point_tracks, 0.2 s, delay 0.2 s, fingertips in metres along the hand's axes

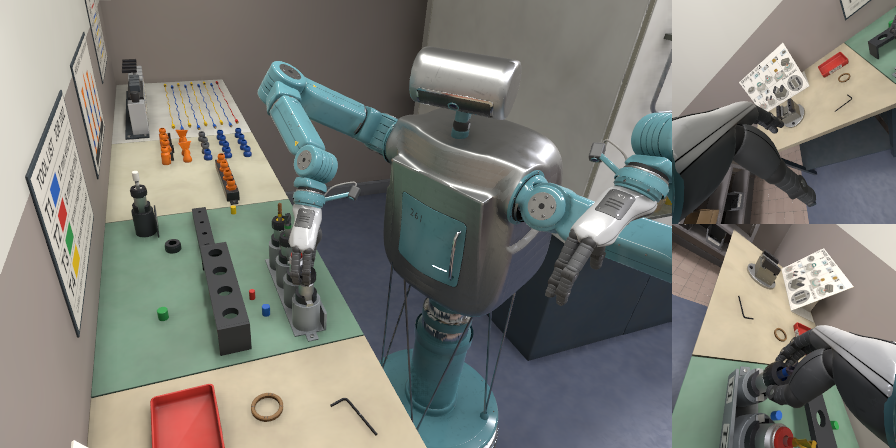R -61 100 1008, -4 85 52, -25 50 -83, 34, tips 15 22 124, 24 71 125, 7 71 125. L 350 76 711, -4 85 52, 77 -31 56, 96, tips 15 12 123, 21 -106 124, 4 -106 125. Base. Camera 1604, 4 -85 -52
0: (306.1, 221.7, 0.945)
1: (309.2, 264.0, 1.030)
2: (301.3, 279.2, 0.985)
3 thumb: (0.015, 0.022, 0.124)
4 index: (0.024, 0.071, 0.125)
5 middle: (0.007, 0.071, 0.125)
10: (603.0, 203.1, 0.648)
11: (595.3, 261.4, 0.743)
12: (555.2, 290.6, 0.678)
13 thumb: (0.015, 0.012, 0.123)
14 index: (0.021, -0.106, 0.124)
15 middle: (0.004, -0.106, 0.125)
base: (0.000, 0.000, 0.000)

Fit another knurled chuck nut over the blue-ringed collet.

0: (305.5, 221.9, 0.946)
1: (313.9, 269.2, 1.017)
2: (296.7, 274.3, 1.000)
3 thumb: (0.017, 0.041, 0.119)
4 index: (0.023, 0.061, 0.123)
5 middle: (0.006, 0.063, 0.123)
10: (602.3, 203.2, 0.648)
11: (594.8, 261.5, 0.743)
12: (554.6, 290.8, 0.679)
